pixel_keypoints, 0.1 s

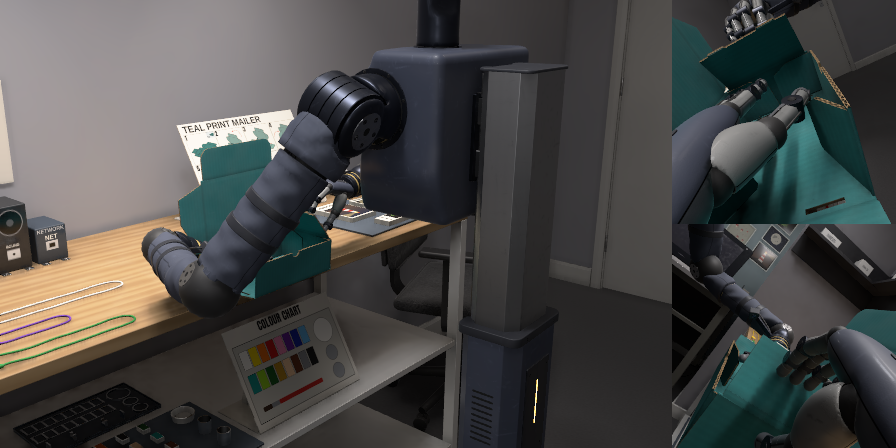R -45 -5 1658, -44 84 -32, -46 -51 -72, 55, tips 15 11 124, 21 81 125, 4 82 125, -12 82 121, -27 85 109. L -184 122 1551, 45 76 47, -48 65 -59, 49, tips 69 -88 86, 34 -145 94, 6 -157 98, -23 -148 93, -50 -126 78. Base. Camera 1418, -1 -96 -28

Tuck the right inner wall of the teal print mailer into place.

R490431494479512501460488497t500500500i500502500m500501500r500501500l500501500 L381530501401613499422574502t504510507i500500500m499500500r500500500l500498496
